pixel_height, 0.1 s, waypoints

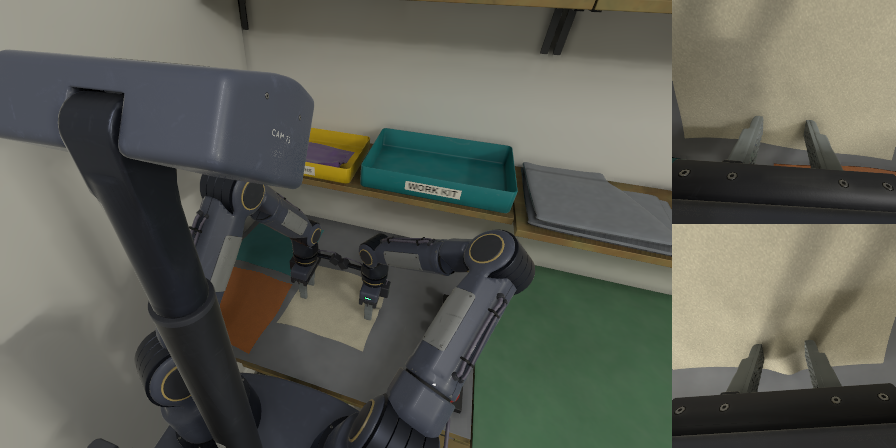R 107 805 630, 0 100 -1, 33 1 95, 44. L -78 805 705, 0 100 0, -33 0 -94, 44. Base. Camera 819, 1 62 78, 100 -1 0

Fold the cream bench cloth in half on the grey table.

R369309010499500500493 L306288010500500500493 B500500500
